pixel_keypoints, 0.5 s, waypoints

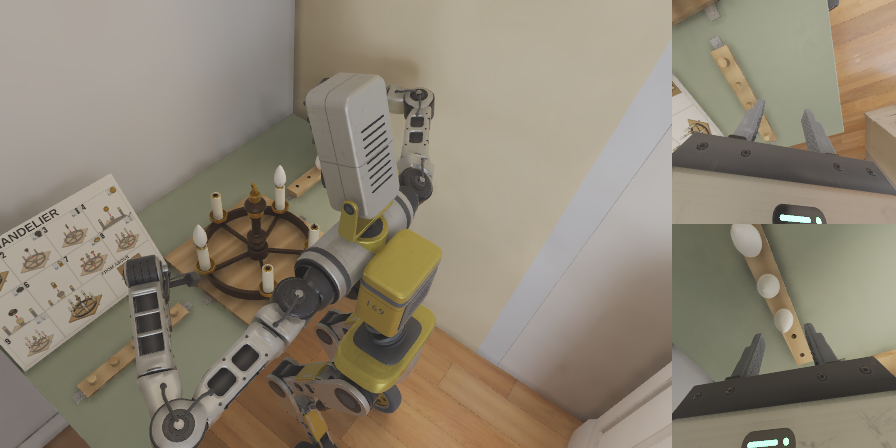R -47 -263 1614, -8 67 74, 67 58 -45, 56. L -375 231 1058, -8 67 74, 33 72 -61, 53. Base. Camera 1147, 8 -67 -74

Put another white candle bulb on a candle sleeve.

R485365535476398532490415533 L318611500331677500327635500 B500500500
